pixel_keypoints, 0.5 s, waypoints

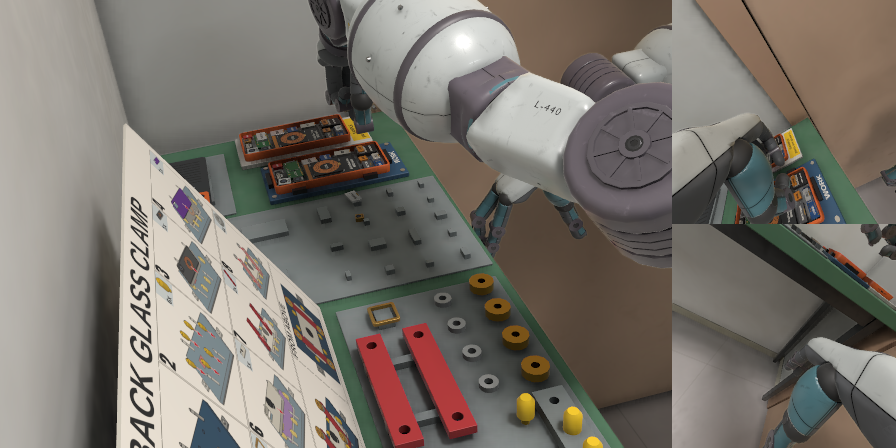R 308 22 1262, 21 81 54, -98 19 8, 119, tips 21 -14 152, 30 130 154, 6 130 154. L 29 -141 1144, 11 84 54, 28 50 -82, 5, tips 24 -40 133, 26 -76 136, 9 -54 93. Base. Camera 1407, -11 -84 -54

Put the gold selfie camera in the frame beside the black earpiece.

Rt500500500i500500500m500500500 L509229477518356480518347477t500499500i500502500m499500500 B500500500
